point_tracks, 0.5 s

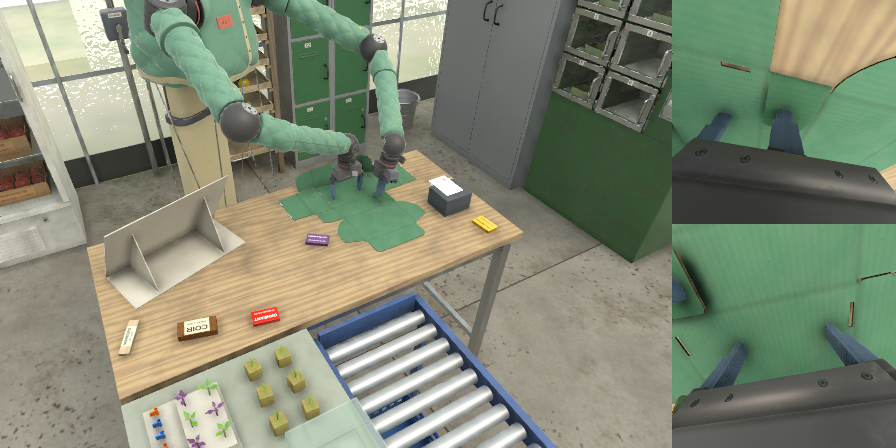R 42 -128 1934, 0 78 63, -86 32 -40, 109. L 167 -120 1907, -22 83 52, 49 55 -67, 0. Base. Camera 1135, 0 -78 -63
0: (345.8, 164.7, 1.859)
1: (359.2, 185.8, 1.960)
2: (331.4, 195.6, 1.909)
10: (386.2, 164.7, 1.845)
11: (379.4, 193.4, 1.900)
12: (376.5, 190.8, 1.914)
base: (0.000, 0.000, 0.000)

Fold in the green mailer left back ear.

0: (345.2, 167.7, 1.867)
1: (358.6, 188.5, 1.969)
2: (330.8, 198.3, 1.916)
10: (391.9, 153.0, 1.825)
11: (385.6, 182.3, 1.882)
12: (382.6, 179.7, 1.896)
